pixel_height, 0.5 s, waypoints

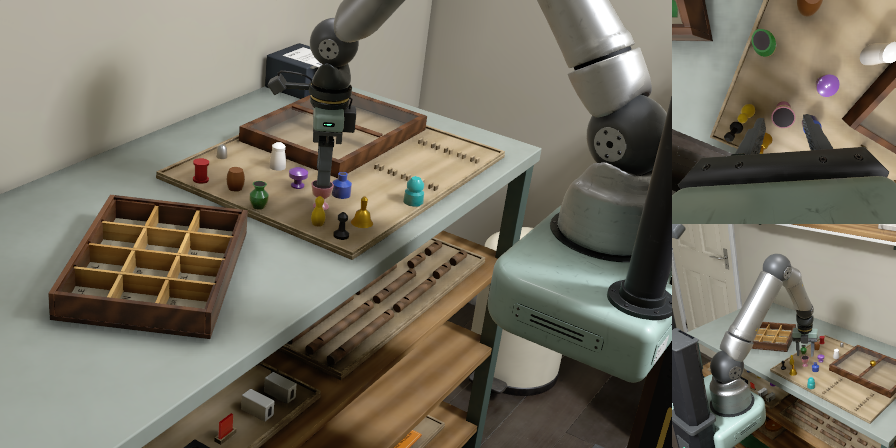R 42 757 1597, 0 100 0, -2 0 100, 54. Camera 834, 4 47 88, 100 -8 0

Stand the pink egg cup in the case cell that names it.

R321187043500499500500
